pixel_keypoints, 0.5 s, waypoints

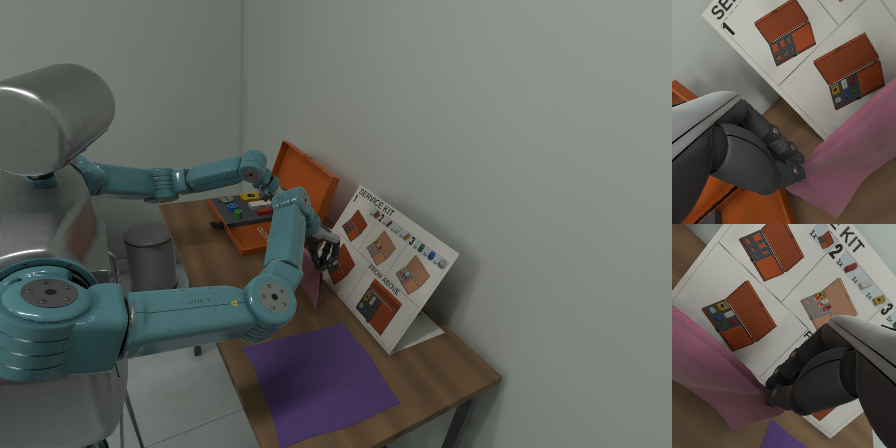R -39 105 1038, -12 87 47, 86 -15 49, 0, tips 14 39 125, 21 50 126, 5 49 125. L -147 8 1195, -12 87 47, -86 15 -49, 0, tips 16 -37 125, 23 -49 125, 5 -47 124. Base. Camera 730, 12 -88 -47

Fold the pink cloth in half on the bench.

R464522484463581492469578491t503518494i500488495m500496498 L431468486431522491440519494t500485495i497510496m500502499
